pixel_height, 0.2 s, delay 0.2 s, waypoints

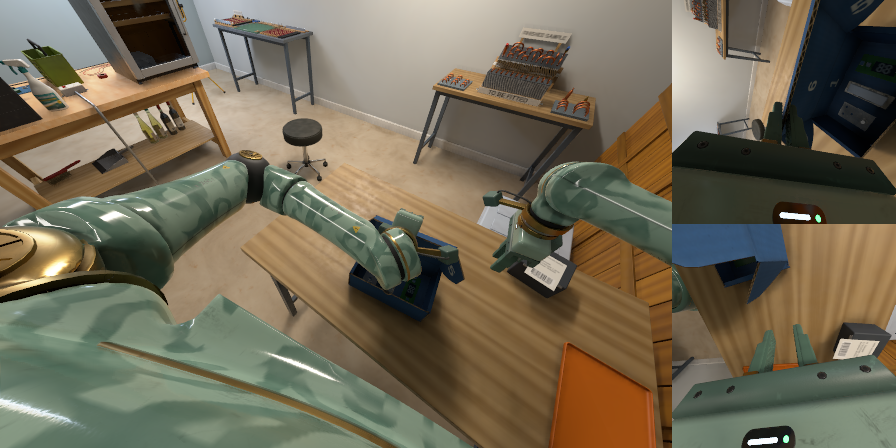R 360 436 247, 0 100 -1, 52 1 86, 26. L 163 416 317, 39 59 71, -29 81 -51, 7. Base. Camera 663, 0 78 63, 100 0 0

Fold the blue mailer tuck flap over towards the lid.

R498259228500500500500 L411213277443499531542 B500500500
